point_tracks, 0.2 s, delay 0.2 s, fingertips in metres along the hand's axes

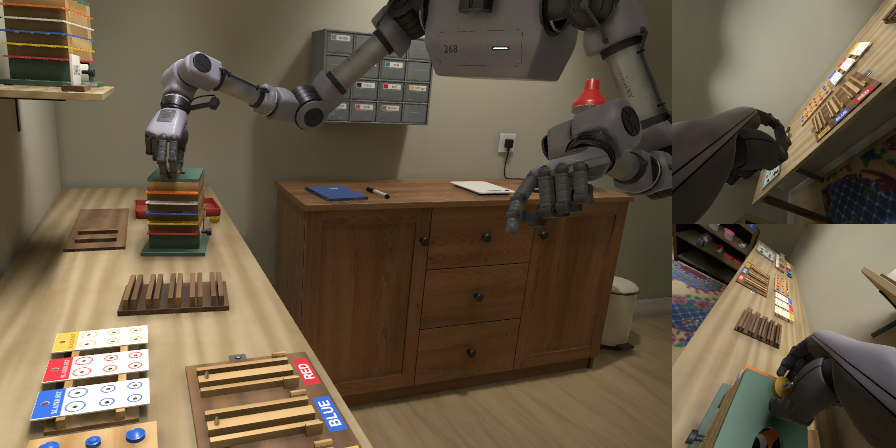R -359 -117 1178, -6 96 27, -5 27 -96, 30, tips 15 24 124, 22 69 125, 5 69 125, -11 40 66, -27 37 59. L 274 20 674, -15 95 -28, 80 28 52, 0, tips 32 -78 94, 26 -110 121, 5 -40 64, -11 -38 59, -27 -36 54. Base. Camera 396, 5 -97 -26
0: (172.1, 115.7, 1.145)
1: (177.3, 168.5, 1.202)
2: (169.6, 172.4, 1.154)
3 thumb: (0.015, 0.024, 0.124)
4 index: (0.022, 0.069, 0.125)
5 middle: (0.005, 0.069, 0.125)
6 ring: (-0.011, 0.040, 0.066)
7 little: (-0.027, 0.037, 0.059)
10: (553.4, 152.3, 0.707)
11: (554.6, 240.4, 0.679)
12: (545.3, 236.3, 0.669)
13 thumb: (0.032, -0.078, 0.094)
14 index: (0.026, -0.110, 0.121)
15 middle: (0.005, -0.040, 0.064)
16 ring: (-0.011, -0.038, 0.059)
17 little: (-0.027, -0.036, 0.054)
base: (0.000, 0.000, 0.000)

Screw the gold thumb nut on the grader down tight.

0: (172.3, 114.6, 1.147)
1: (172.2, 167.9, 1.196)
2: (175.1, 171.1, 1.159)
3 thumb: (0.015, 0.028, 0.124)
4 index: (0.022, 0.066, 0.125)
5 middle: (0.005, 0.068, 0.125)
7 little: (-0.027, 0.037, 0.060)
10: (553.5, 152.2, 0.707)
11: (554.7, 240.3, 0.679)
12: (545.5, 236.2, 0.668)
14 index: (0.027, -0.110, 0.121)
15 middle: (0.005, -0.040, 0.065)
